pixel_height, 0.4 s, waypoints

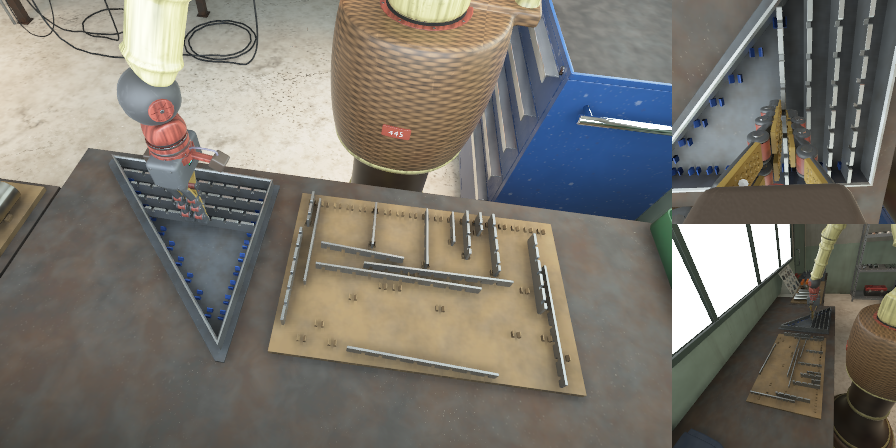R -245 656 466, 0 100 0, 17 0 99, 4. Camera 714, 3 83 56, 100 -4 0

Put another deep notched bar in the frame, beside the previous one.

R198213052500500500515
